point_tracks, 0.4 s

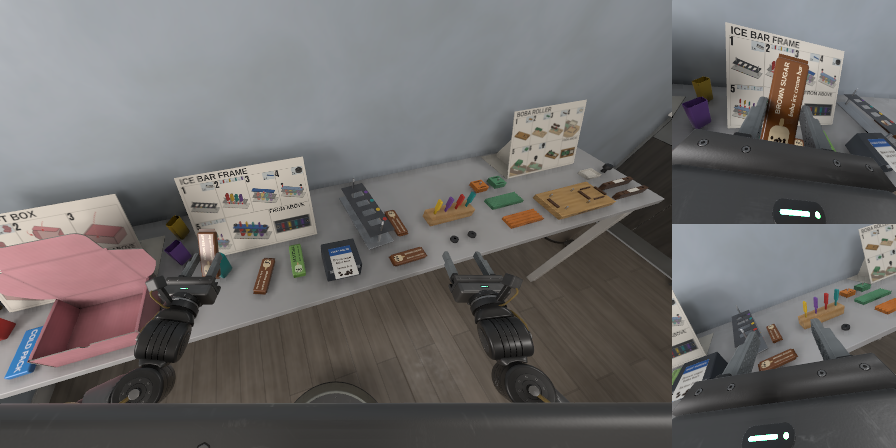R 332 87 627, 0 -66 75, 100 1 0, 72. L -337 91 624, 0 -67 75, 100 0 0, 45. Base. Head 0 50. Camera 1619, 0 -64 -77
0: (482.0, 297.0, 0.537)
1: (443.7, 256.0, 0.627)
2: (478.7, 256.2, 0.627)
10: (185.0, 299.1, 0.535)
11: (218.9, 257.6, 0.624)
12: (193.9, 257.7, 0.624)
base: (0.000, 0.000, 0.000)
head: (-0.001, 0.878)

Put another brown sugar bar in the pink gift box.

0: (482.2, 297.1, 0.537)
1: (443.8, 256.1, 0.626)
2: (478.8, 256.3, 0.626)
10: (185.2, 299.0, 0.534)
11: (218.1, 257.5, 0.624)
12: (195.0, 257.6, 0.624)
base: (-0.014, -0.001, 0.192)
head: (-0.004, 0.878)
